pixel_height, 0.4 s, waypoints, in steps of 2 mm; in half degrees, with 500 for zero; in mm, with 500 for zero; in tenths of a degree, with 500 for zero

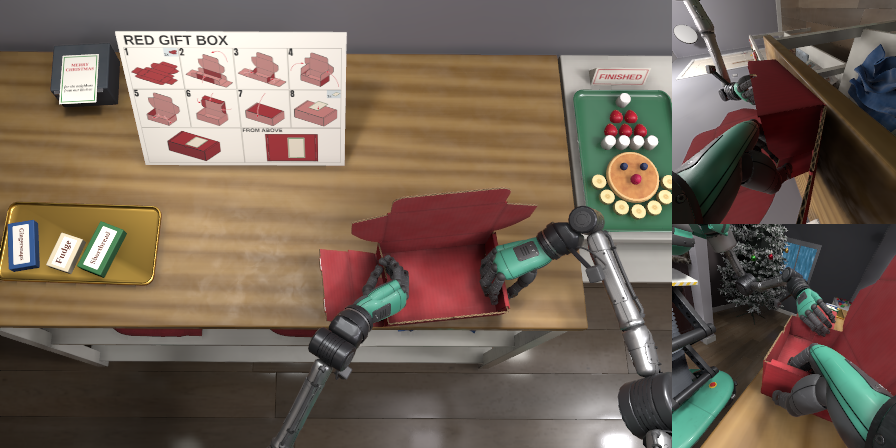R 325 1272 269, -16 89 -43, -97 -22 -9, 7, tips 15 35 125, 21 58 126, 4 57 126, -12 55 122, -27 68 109. L 96 1250 314, -4 51 86, -100 0 -4, 2, tips 14 -41 122, 17 -59 125, 3 -57 126, -11 -46 118, -28 -54 109. Base. Camera 2164, 0 95 31, 100 0 0

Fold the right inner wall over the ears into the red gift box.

R499296445500500500493t501515495i500491497m500497499r500497500l500499500 L383271472468496491530t501516502i503488500m501489500r499470503l500483500 B500500500
